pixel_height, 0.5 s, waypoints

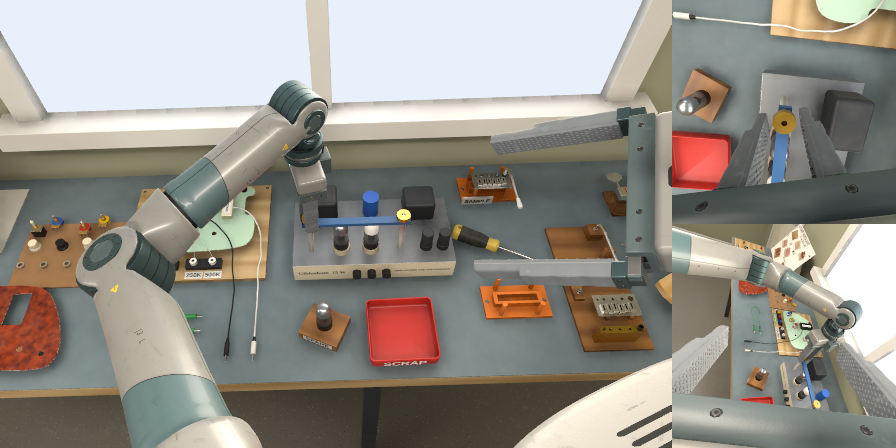R 151 413 343, -80 49 33, 22 -27 94, 128. L -72 790 632, -1 100 0, -27 0 96, 36. Base. Camera 957, -2 79 61, 100 3 0

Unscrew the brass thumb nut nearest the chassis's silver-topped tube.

R498202544 L307216168500626500500 B501500500
